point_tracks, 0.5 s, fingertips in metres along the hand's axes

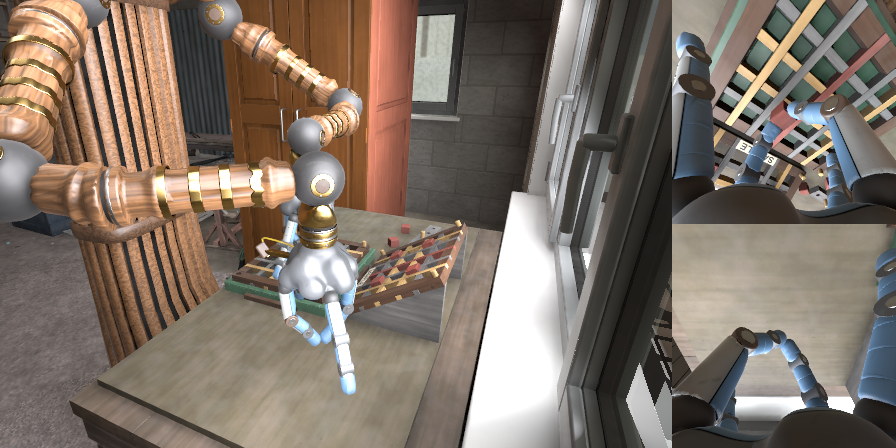R -27 194 696, 0 93 38, 94 -13 32, 0, tips 0 -9 178, 131 0 169, 0 7 178, -131 0 169. L -66 69 978, 0 92 39, -86 -20 46, 20, tips 0 20 178, 123 0 175, 0 -20 178, -116 0 177. Base. Camera 531, -1 -93 -38
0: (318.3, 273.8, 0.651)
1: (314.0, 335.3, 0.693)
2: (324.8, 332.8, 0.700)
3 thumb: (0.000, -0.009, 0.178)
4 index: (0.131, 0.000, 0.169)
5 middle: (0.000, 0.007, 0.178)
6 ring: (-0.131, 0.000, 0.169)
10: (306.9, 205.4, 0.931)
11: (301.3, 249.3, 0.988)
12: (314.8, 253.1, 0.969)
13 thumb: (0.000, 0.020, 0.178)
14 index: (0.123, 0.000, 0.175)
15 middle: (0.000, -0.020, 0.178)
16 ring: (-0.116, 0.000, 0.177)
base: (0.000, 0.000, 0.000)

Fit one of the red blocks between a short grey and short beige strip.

0: (318.4, 273.6, 0.652)
1: (314.0, 335.1, 0.693)
2: (324.9, 332.6, 0.700)
3 thumb: (0.000, -0.006, 0.176)
5 middle: (0.000, 0.004, 0.176)
10: (304.8, 215.9, 0.906)
11: (301.8, 261.6, 0.956)
12: (311.0, 263.7, 0.946)
13 thumb: (0.000, -0.004, 0.162)
14 index: (0.129, 0.000, 0.171)
15 middle: (0.000, 0.014, 0.154)
16 ring: (-0.116, 0.000, 0.176)
